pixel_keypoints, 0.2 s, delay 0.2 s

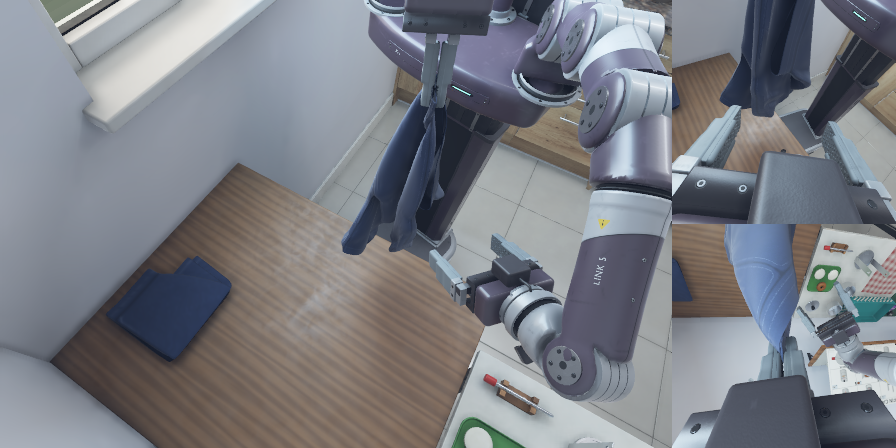R 125 -166 501, -3 86 51, 98 13 -16, 7. L 199 44 589, -26 -47 85, 96 -23 17, 94. Base. Camera 957, 3 -51 -86

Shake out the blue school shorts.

R612146499583305500608308499 L672601504655517501594538508
